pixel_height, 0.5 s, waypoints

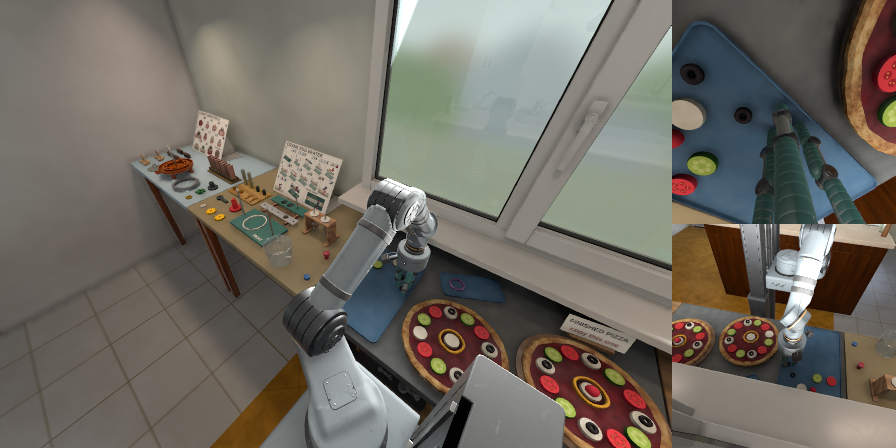R 247 741 551, 0 100 0, 75 0 -67, 31. Base. Camera 762, 0 63 78, 100 0 0

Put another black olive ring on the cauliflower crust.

R402286021500500501491 B500500500
